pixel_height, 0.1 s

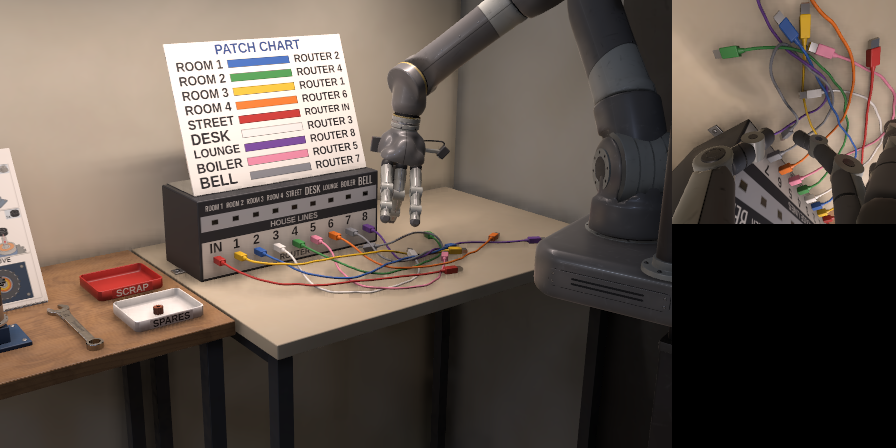R 118 510 1759, -14 99 -5, 6 -4 -100, 24, tips 0 -25 176, 30 125 157, 0 22 178, -30 125 157. Base. Camera 604, 0 29 96, 100 0 0

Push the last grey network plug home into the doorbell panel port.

R396216079500500500499t500499500i500500500m500500500r500500500 B500500500
